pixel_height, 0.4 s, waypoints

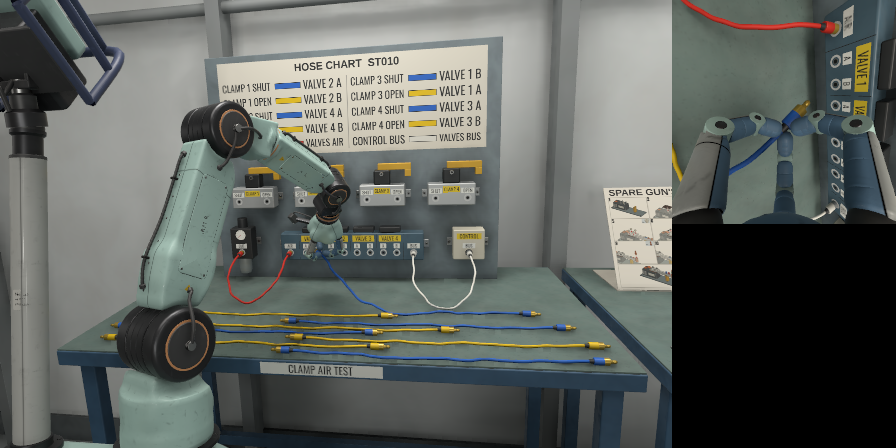R -56 336 1265, -16 81 56, 70 -31 65, 9, tips 0 -11 132, 15 8 130, -7 5 133. Base. Camera 463, -1 19 98, 100 4 0

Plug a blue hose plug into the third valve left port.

R340254118503552502491t500503498i500500500m505496496 B500500500
